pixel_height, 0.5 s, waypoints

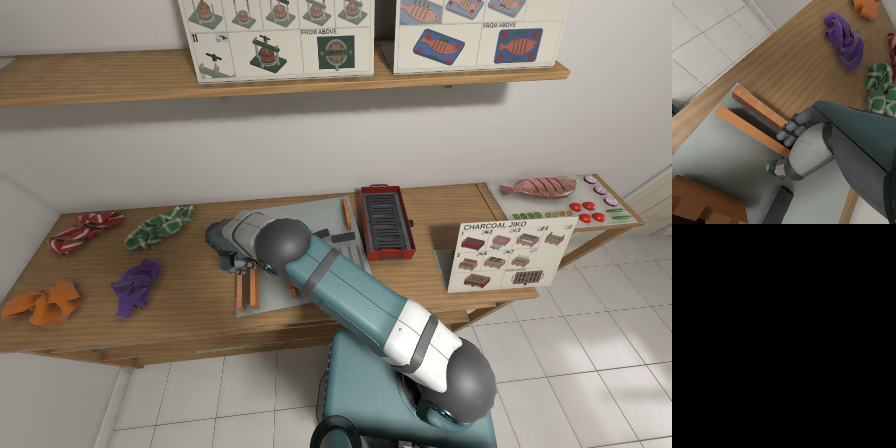R -316 820 376, 50 86 11, -86 51 -2, 36, tips 15 22 125, 21 72 126, 4 72 126. Base. Head 7 55. Camera 953, 0 82 57, 100 0 0

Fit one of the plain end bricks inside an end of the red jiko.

R234280107499482496501t500500500i500500500m500500500 B500500500
